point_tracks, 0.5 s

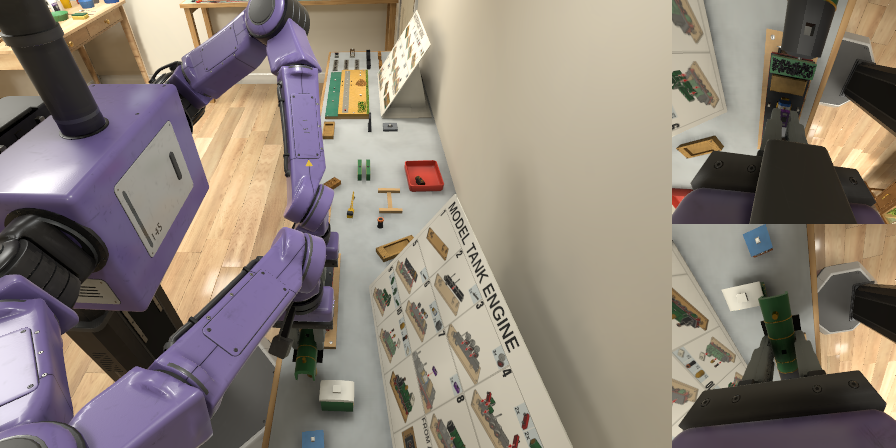R -48 199 650, 3 72 69, -100 -1 6, 32. L -41 117 771, 2 73 69, -100 -2 6, 12. Base. Camera 701, -3 -72 -69
0: (300.4, 297.4, 0.567)
1: (322.0, 338.5, 0.648)
2: (292.4, 337.5, 0.652)
10: (311.3, 239.2, 0.689)
11: (307.6, 279.6, 0.772)
12: (322.9, 280.1, 0.770)
base: (0.000, 0.000, 0.000)

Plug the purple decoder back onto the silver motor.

0: (300.4, 296.7, 0.568)
1: (319.0, 337.8, 0.649)
2: (295.3, 337.0, 0.652)
10: (311.2, 240.2, 0.691)
11: (310.5, 280.8, 0.773)
12: (320.2, 281.1, 0.772)
